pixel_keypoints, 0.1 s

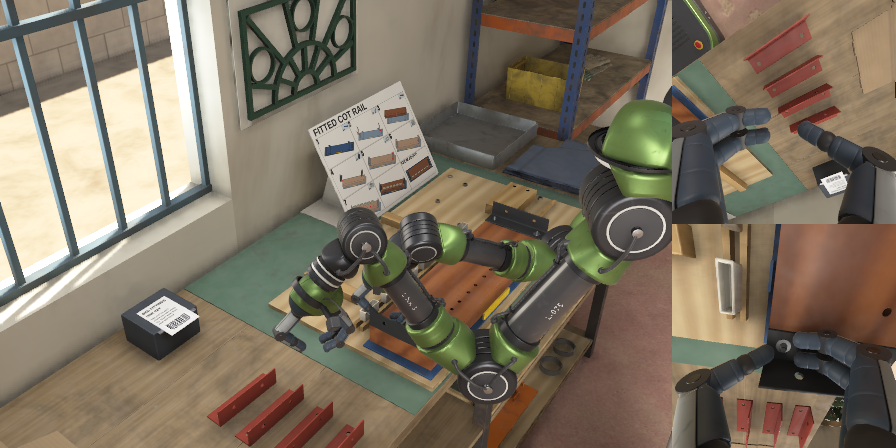R 98 201 1466, 2 84 54, 92 19 -34, 18, tips 0 -18 129, 12 17 131, -12 17 131. L -39 216 1223, -6 85 53, -95 12 -30, 26, tips 0 22 129, 12 -21 130, -12 -21 130. Base. Camera 1033, -2 -84 -54

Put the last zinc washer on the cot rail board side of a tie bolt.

R547570498535635499556643497t500499500i500500500m500500500 L480602500463688499490680500t500500500i500500500m500500500 B500500500
